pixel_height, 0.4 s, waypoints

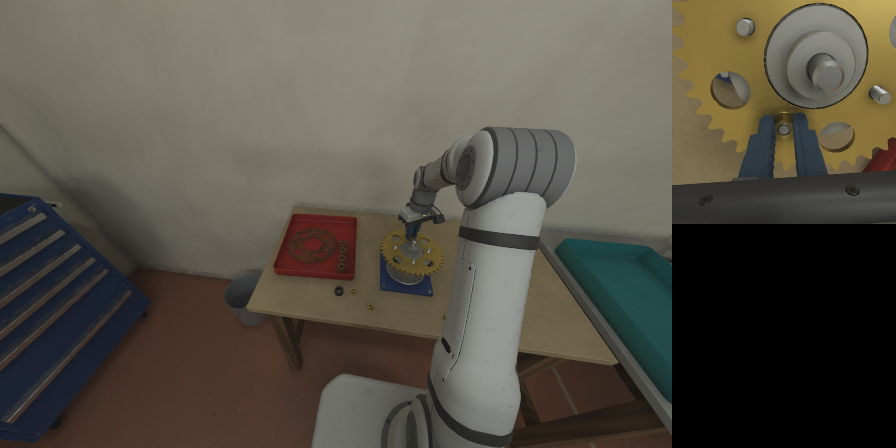R 265 557 561, 0 100 0, -92 0 -38, 14. Base. Head 10 42. Camera 703, 0 67 74, 100 0 0

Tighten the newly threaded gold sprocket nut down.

R410234146500472500515 B500500500 E499500
